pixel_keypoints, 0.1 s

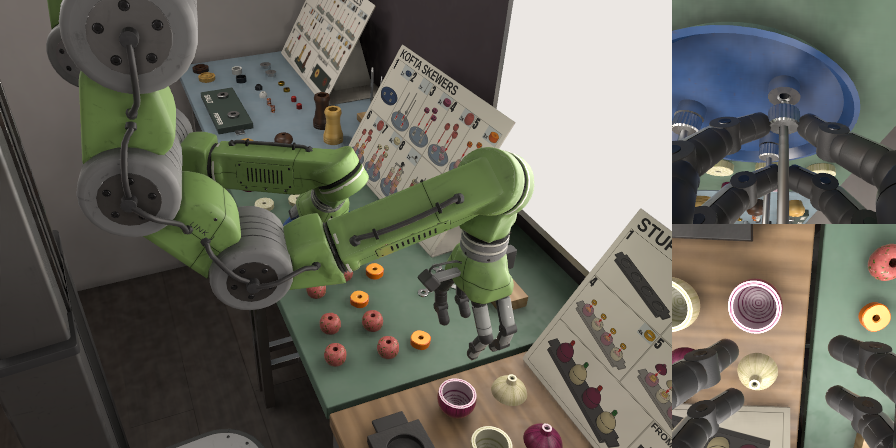R 192 152 910, 1 80 60, -41 -54 73, 56, tips 18 -36 147, 18 36 147, -18 36 147, -18 -36 146. L -45 3 1246, -20 33 92, -94 21 -27, 15, tips 18 15 147, 18 -16 146, -18 -6 144, -18 7 144. Base. Camera 795, -1 -80 -59

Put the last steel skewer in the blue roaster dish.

R642561500t500500500i500500500m500500500r500500500 L487470501472505502482501499t500493497i501509497m500502499r500498499 B500500500
